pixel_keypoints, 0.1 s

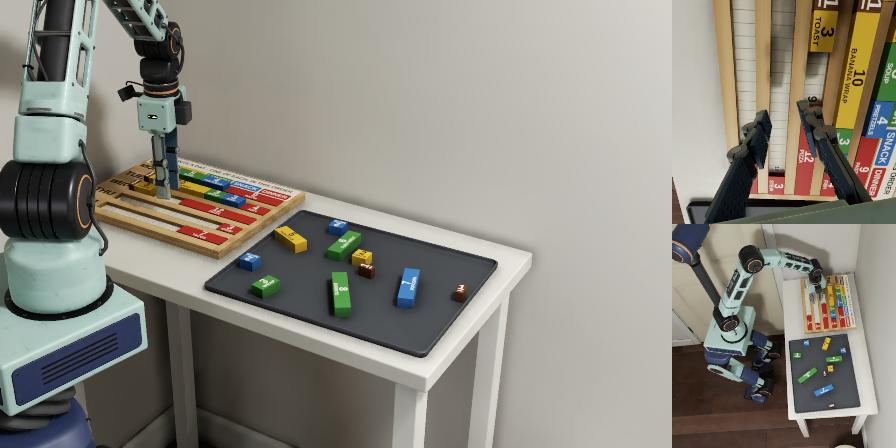R -319 -78 1812, -2 89 46, 22 -45 87, 35. Base. Camera 845, 1 -89 -46

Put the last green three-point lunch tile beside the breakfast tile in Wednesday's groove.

R342363478343463478348444479 B500500500
